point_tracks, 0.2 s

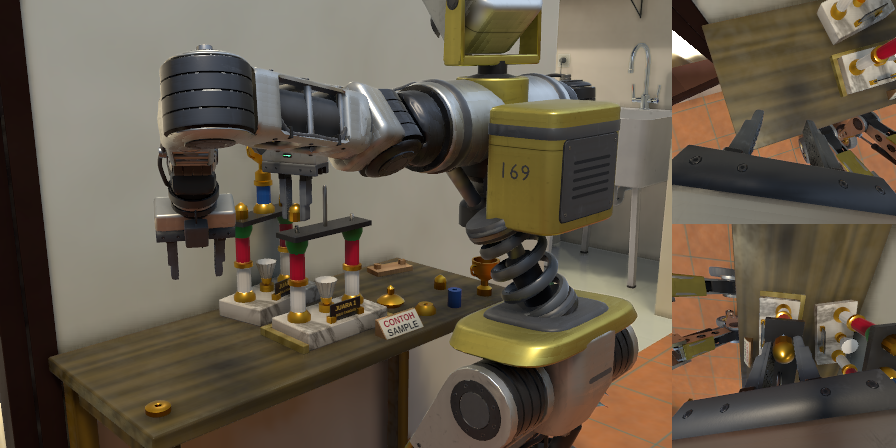R -71 -20 1322, 1 97 24, -87 -11 47, 26. L -210 67 1111, -9 78 62, 97 -6 22, 54. Base. Camera 532, -1 -97 -24
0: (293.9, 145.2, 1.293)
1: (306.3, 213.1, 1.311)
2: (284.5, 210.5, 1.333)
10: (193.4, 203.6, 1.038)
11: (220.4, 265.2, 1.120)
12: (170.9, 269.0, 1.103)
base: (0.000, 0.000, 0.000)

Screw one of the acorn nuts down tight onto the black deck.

0: (294.0, 148.6, 1.295)
1: (300.5, 215.6, 1.318)
2: (290.4, 214.4, 1.329)
10: (193.5, 203.5, 1.038)
11: (220.5, 265.1, 1.120)
12: (171.1, 268.8, 1.104)
